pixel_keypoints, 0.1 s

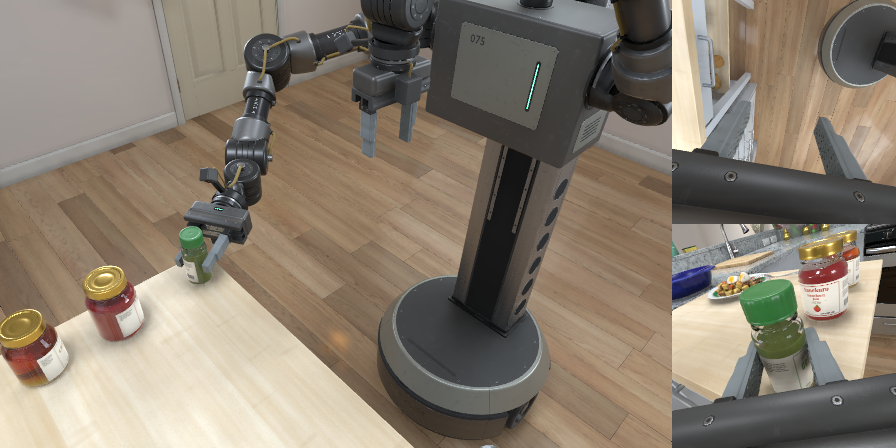R -243 64 875, -28 70 -65, -96 -18 22, 41. L 80 -129 783, 0 78 62, 79 -38 48, 66. Camera 644, 0 -78 -63

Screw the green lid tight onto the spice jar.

R388483500384562496335546504 L555261500
